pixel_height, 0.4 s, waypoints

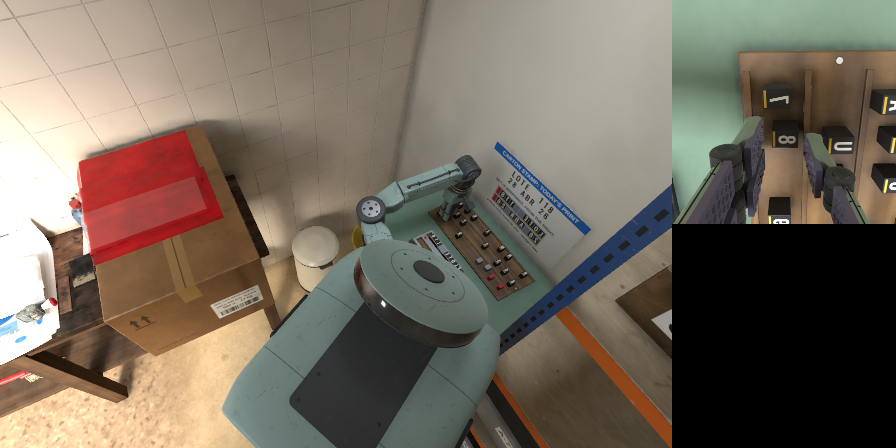R 440 1158 851, 0 100 0, 90 0 43, 30. Base. Camera 1209, 0 82 57, 100 0 0

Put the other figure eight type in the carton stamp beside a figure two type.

R447214034500500500500
